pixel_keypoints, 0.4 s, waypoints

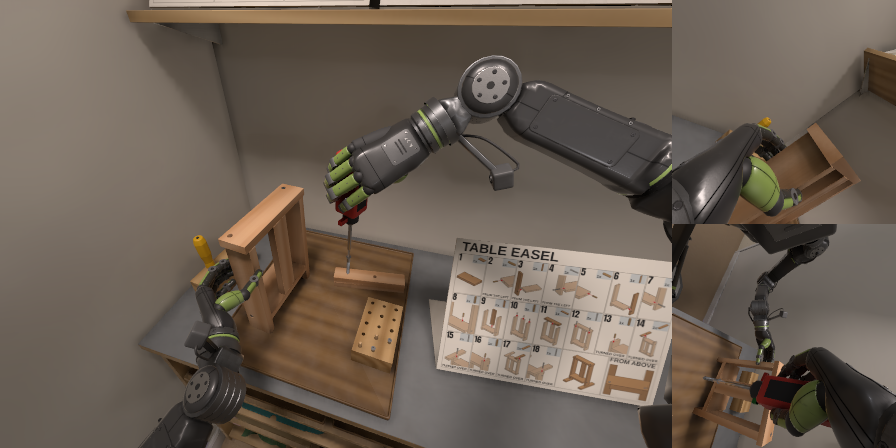R 28 -45 443, -43 30 85, -74 42 -52, 36, tips 12 20 124, 23 70 125, 3 72 125, -15 71 122, -28 69 109. L -189 92 550, 40 -57 72, 92 26 -31, 53, tips 15 -12 124, 20 -80 125, 4 -81 125, -13 -81 122, -27 -76 109. Base. Head -13 38. Camera 636, 0 -79 -61

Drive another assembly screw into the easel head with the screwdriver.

R511307356484386386461398400t504541485i499479493m500489497r501494498l498499500 L361638500418573503395560496t505447480i501531492m500517496r500508499l500500500 B500500500
